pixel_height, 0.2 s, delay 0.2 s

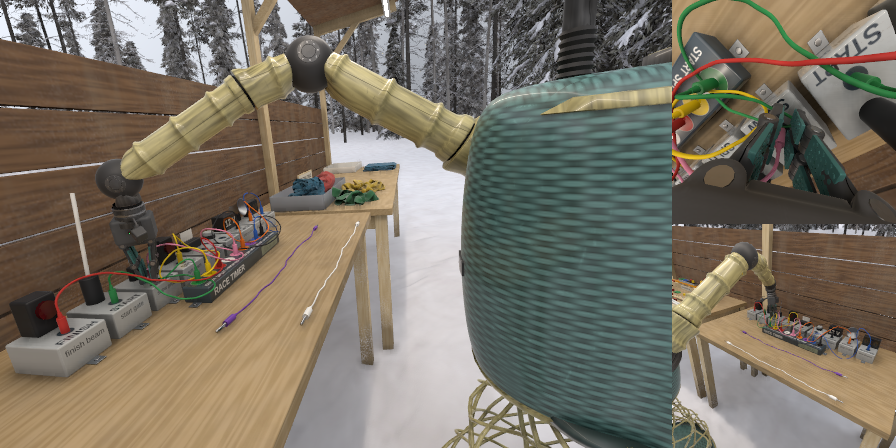R -481 280 742, -5 99 13, -93 0 -36, 12. Base. Camera 368, -2 26 97, 100 9 0

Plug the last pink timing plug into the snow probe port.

R147270091499500500512 B500500500
